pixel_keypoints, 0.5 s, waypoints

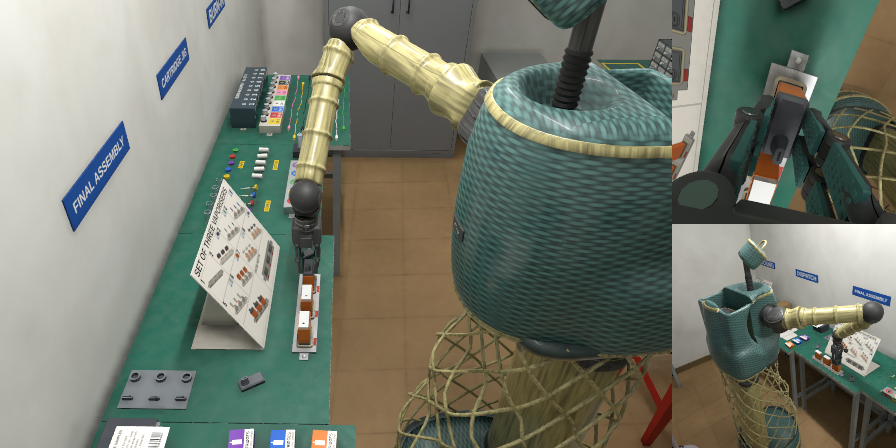R -80 112 1529, 0 80 60, 100 1 -1, 30. Base. Camera 1104, 0 -80 -60

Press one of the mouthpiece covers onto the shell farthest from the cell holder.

R470514507465563507478564507 B500500500
